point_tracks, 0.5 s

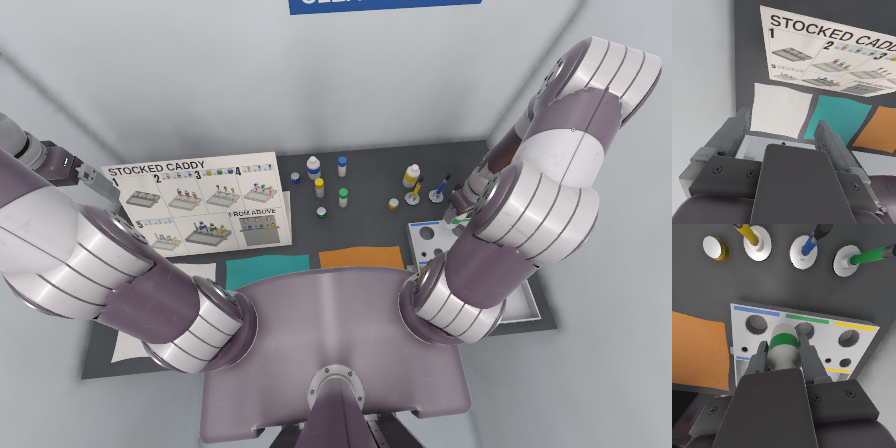R 331 -25 805, -2 41 91, 91 -38 19, 41. L -500 -55 583, 0 41 91, 100 -9 4, 94. Base. Head -6 66. Camera 852, 0 -41 -91
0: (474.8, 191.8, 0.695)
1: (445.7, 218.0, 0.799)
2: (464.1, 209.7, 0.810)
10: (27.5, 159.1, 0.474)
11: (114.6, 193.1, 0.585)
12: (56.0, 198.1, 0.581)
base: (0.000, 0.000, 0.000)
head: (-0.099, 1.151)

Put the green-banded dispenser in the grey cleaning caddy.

0: (489.1, 197.2, 0.711)
1: (461.2, 221.5, 0.816)
2: (475.1, 214.9, 0.825)
10: (27.6, 159.1, 0.474)
11: (114.7, 193.0, 0.586)
12: (56.1, 198.0, 0.581)
